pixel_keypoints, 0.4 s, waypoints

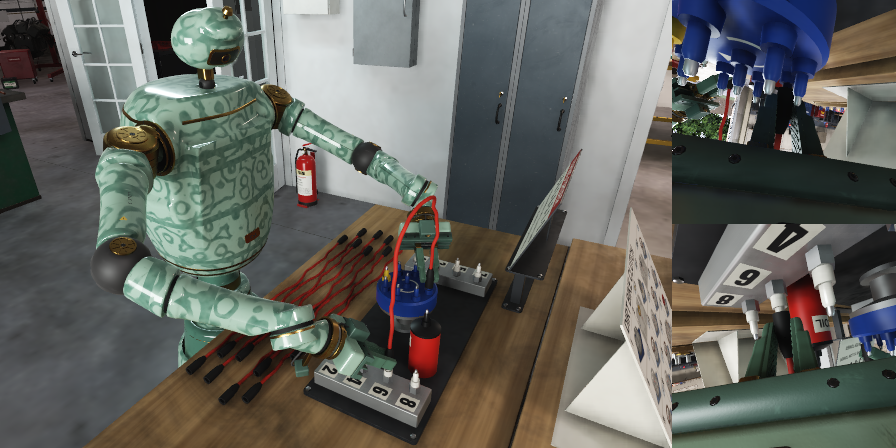R 91 247 861, 78 39 50, -33 -42 84, 16. L 199 111 1000, 1 88 -48, 100 -2 -1, 16. Base. Camera 709, -2 -89 -46

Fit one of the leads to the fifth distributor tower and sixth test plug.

R499686513549718521545707505 L586514506596590510586589510 B500500500
